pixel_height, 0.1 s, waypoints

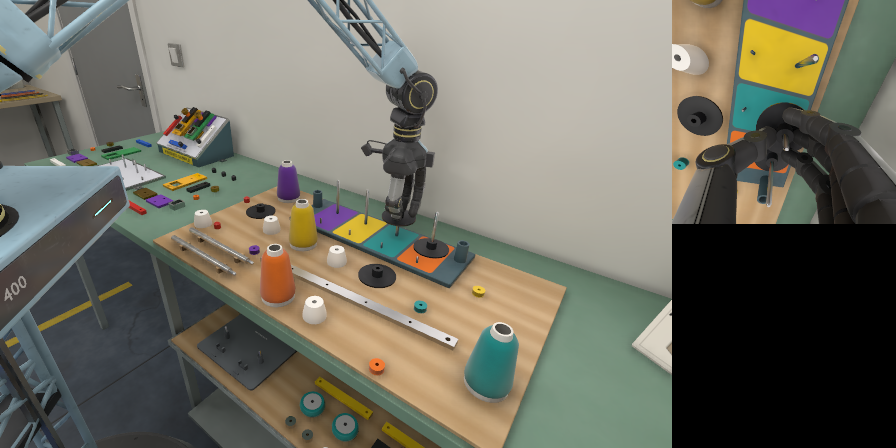R 163 423 829, 2 100 4, 44 -5 90, 19, tips 0 -21 175, 30 7 177, 0 21 178, -30 7 177. Base. Camera 526, 1 49 87, 100 -2 0

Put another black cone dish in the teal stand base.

R398221065497502502486t500505499i500500500m500494498r500500500 B500500500
